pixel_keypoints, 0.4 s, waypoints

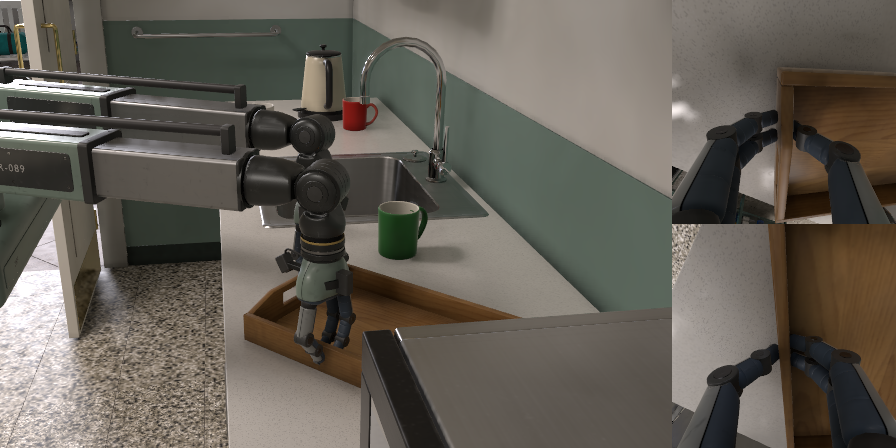R -18 179 1047, 0 93 36, 60 -29 74, 6, tips 0 -11 145, 12 12 146, -12 12 146. L -23 91 1266, 6 97 23, 80 9 -60, 6, tips 0 10 145, 12 -13 147, -12 -13 146. Camera 582, 1 -93 -36

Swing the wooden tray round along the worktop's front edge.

R448571501443688506455682498t500515493i500488495m500488495 L485484483501583492495579493t500486493i500514494m500513494
